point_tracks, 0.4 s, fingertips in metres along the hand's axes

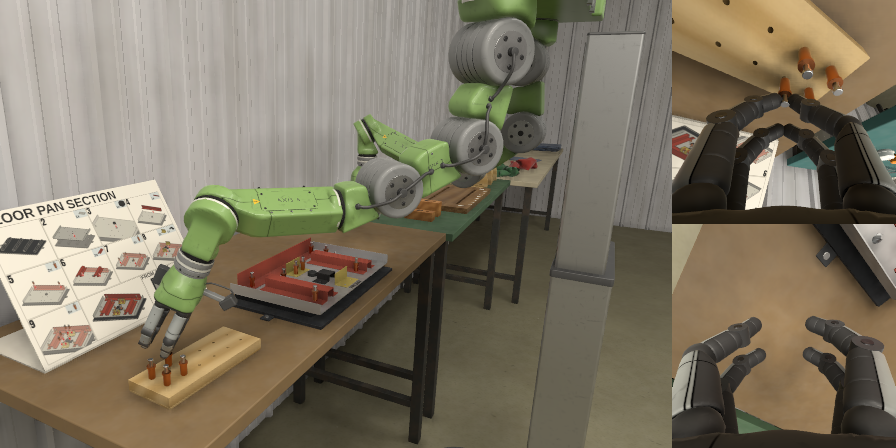R 91 -31 1551, -1 96 27, -96 6 -26, 43, tips 19 -30 147, 18 30 147, -18 29 146, -18 -29 146. L -302 203 864, -44 86 25, -1 27 -96, 5, tips 18 11 146, 18 -10 146, -18 -6 146, -18 6 146. Base. Camera 1352, 2 -96 -27
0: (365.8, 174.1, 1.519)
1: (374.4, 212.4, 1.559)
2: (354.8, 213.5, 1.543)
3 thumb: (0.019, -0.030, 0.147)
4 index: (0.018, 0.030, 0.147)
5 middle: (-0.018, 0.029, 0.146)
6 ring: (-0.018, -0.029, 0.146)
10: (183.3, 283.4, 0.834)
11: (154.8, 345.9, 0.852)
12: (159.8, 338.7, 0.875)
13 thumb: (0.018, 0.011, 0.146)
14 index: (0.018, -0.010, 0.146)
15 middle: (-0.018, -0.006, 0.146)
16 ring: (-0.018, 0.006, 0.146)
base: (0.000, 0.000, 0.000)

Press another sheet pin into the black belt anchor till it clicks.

0: (365.9, 174.0, 1.519)
1: (374.4, 212.4, 1.559)
2: (354.9, 213.5, 1.543)
3 thumb: (0.019, -0.029, 0.147)
6 ring: (-0.018, -0.028, 0.146)
10: (183.2, 261.1, 0.830)
11: (155.1, 323.9, 0.850)
12: (159.1, 318.5, 0.869)
13 thumb: (0.018, 0.007, 0.145)
14 index: (0.018, -0.005, 0.144)
15 middle: (-0.018, 0.001, 0.143)
16 ring: (-0.018, 0.000, 0.144)
